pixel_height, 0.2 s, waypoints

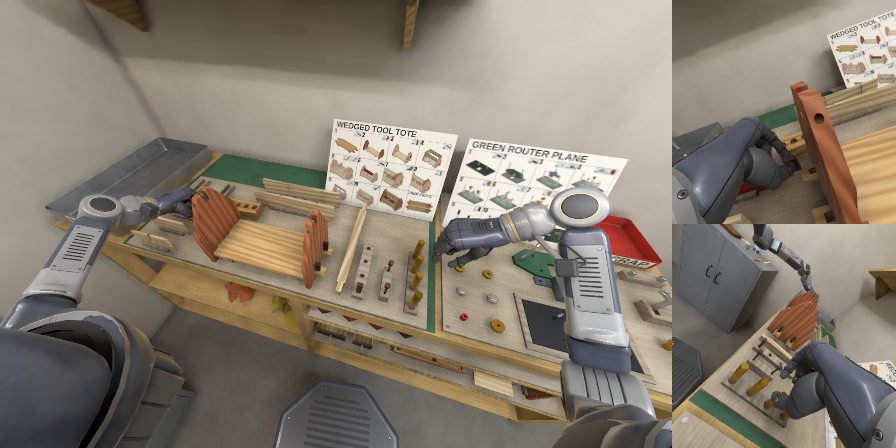R 253 450 278, -17 98 3, -97 -18 19, 11, tips 15 29 124, 15 66 125, 7 43 74, -10 40 66, -21 39 59. L -403 504 490, 41 89 21, -17 30 -94, 0, tips 16 -36 124, 16 -57 125, 7 -45 64, -11 -43 57, -22 -41 52. Base. Head 9 49. Camera 623, 0 75 66, 100 0 0

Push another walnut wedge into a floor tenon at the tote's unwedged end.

R444260174500500500501t500500500i499500500m500500500l500500500 L206211120t501494498i501506498m500500500r500500500l501500500 B500500500
